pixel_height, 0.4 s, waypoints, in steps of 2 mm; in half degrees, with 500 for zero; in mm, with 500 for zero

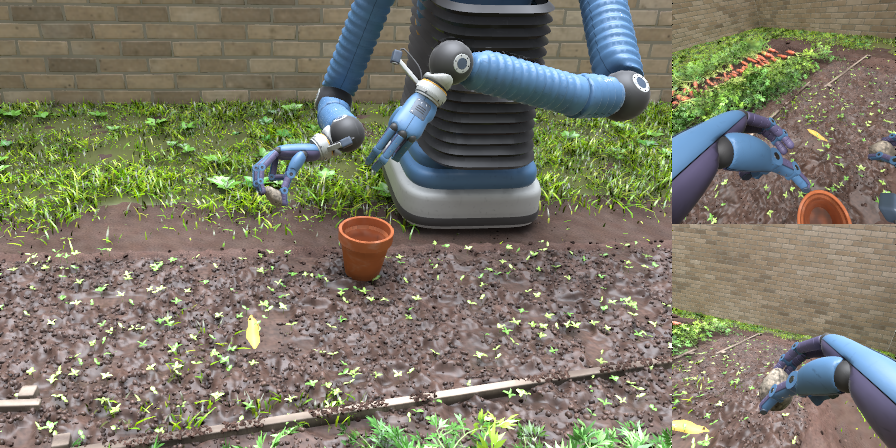R -127 606 1314, -36 70 -62, -91 -41 7, 40, tips 14 14 144, 24 69 142, 6 69 142, -9 36 58. L 94 475 1231, -48 84 26, 27 -14 95, 46, tips 15 -10 144, 23 -71 142, 7 -72 142, -9 -31 71. Camera 896, 1 46 89, 100 -2 0

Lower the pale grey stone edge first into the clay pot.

R308188154479497505485t501516501i499492498m500493498r500500500 L340166192509507491500t500500500i500500500m500500500r500500500
